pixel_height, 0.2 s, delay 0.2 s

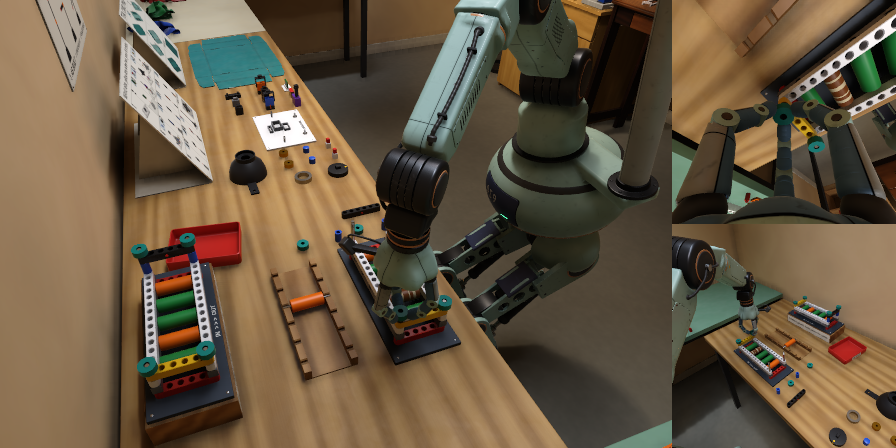R 88 598 506, 0 100 0, 76 0 65, 19, tips 0 -18 146, 15 9 147, -15 9 146. Base. Camera 683, -2 64 77, 100 3 0

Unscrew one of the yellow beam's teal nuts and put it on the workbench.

R400307088500495500485t500515493i481486488m518489489 B500500500
